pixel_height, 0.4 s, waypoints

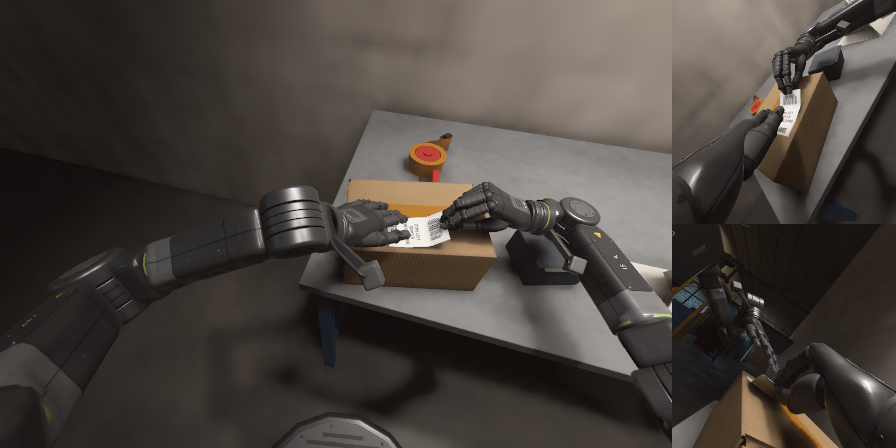R 210 439 369, -87 50 7, -49 -87 4, 0, tips 15 41 124, 23 52 125, 7 51 125, -11 43 56, -22 42 51. L 48 448 303, 7 99 7, -69 10 -71, 28, tips 55 -104 74, 27 -143 97, 4 -150 106, -18 -144 98, -40 -123 85. Base. Head 5 47. Camera 605, 0 77 64, 100 1 0

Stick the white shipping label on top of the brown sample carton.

R447223166500500499500t501512496i499493498m499493497r500500500l501499500 L380267120503500497500t500500500i500499499m500497496r500500500l500500500 B500500500
